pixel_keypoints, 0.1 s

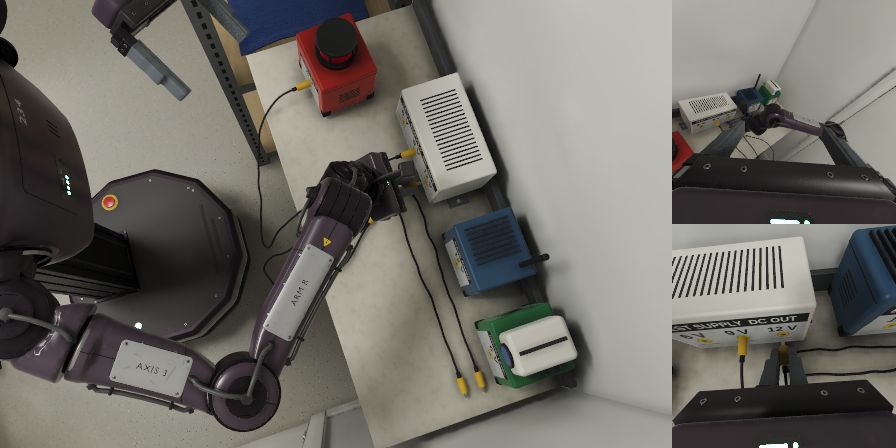R 133 -70 1060, 60 -6 80, 32 93 -17, 11. L -148 -194 668, 68 67 30, -46 71 -53, 110. Camera 1082, 0 -18 -98

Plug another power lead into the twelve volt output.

R538442503573434500577448502 L293137500
